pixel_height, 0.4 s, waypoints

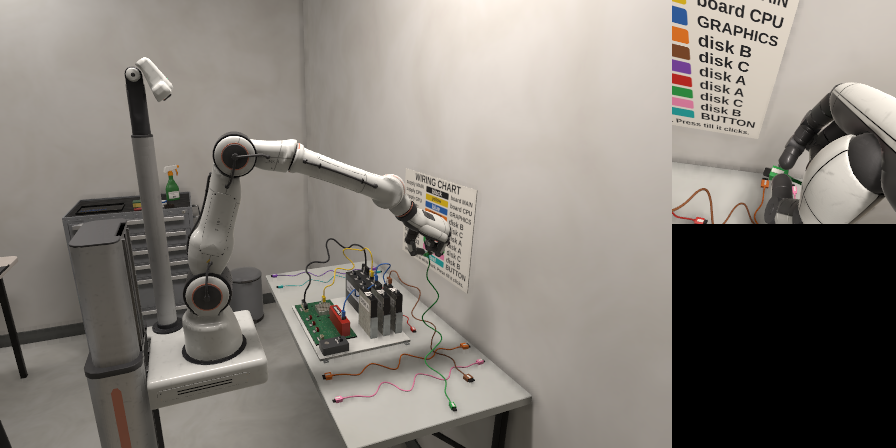R 280 474 1213, 3 95 32, 100 -5 5, 0, tips 24 50 155, 26 79 158, 9 64 89, -15 61 79, -31 60 72. Base. Camera 814, 0 29 96, 100 1 0

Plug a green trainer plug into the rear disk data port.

R423259322479482485499t502514493i503487493m500500499r500500500l500500499 B500500500
